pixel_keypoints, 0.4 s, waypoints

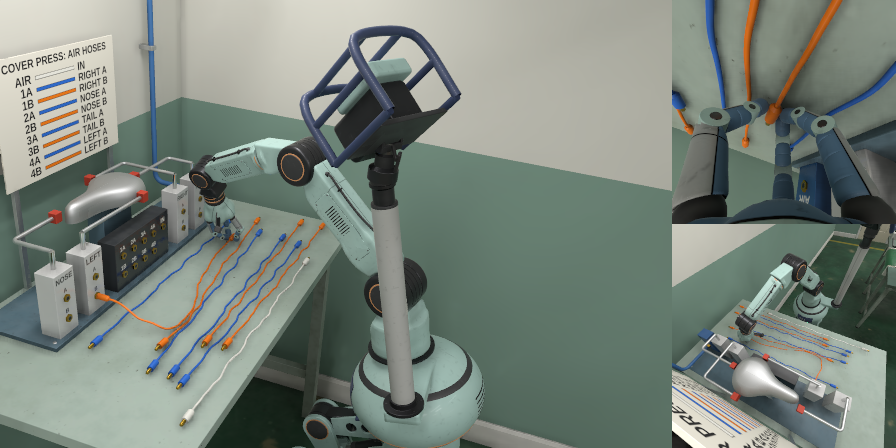R -328 34 1906, 11 70 71, -91 -21 35, 12, tips 0 -29 147, 3 1 146, -9 3 149. Base. Camera 919, 10 -89 -44

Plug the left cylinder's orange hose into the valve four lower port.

R382474501395518502388516500t500517493i483491487m524489483 B500500500
